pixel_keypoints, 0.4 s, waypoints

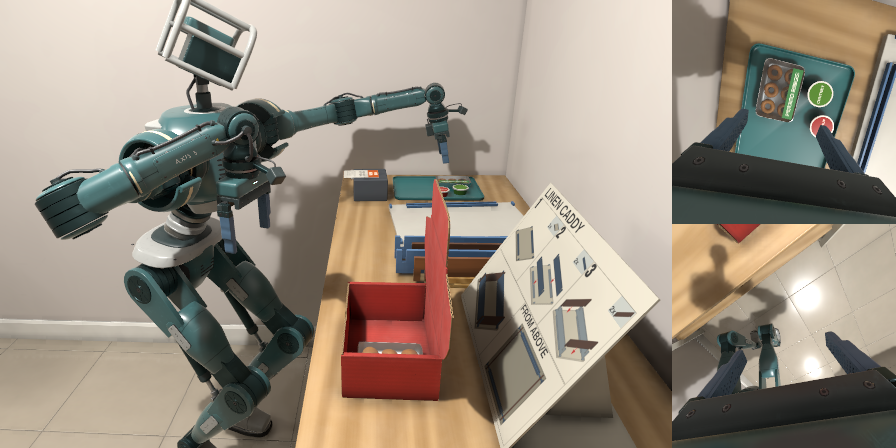R -169 18 968, 2 92 40, -40 38 -84, 110. L 364 -234 1698, 22 89 40, -8 42 -90, 95. Base. Camera 587, -2 -92 -40

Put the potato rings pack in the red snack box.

R407424499429494499393535499 L601344499608403499604388499 B495510500
